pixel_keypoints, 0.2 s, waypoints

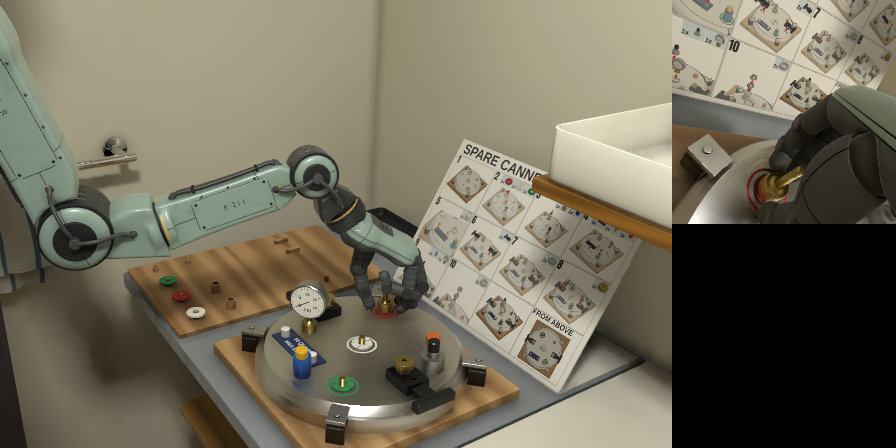R 81 124 1229, -2 91 42, 100 0 5, 31, tips 20 31 148, 31 81 150, 8 81 149, -14 48 79. Base. Camera 696, 3 -91 -41

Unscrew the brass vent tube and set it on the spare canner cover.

R551512502531604512563616491t500499500i500500500m500499500r500500500 B500500500
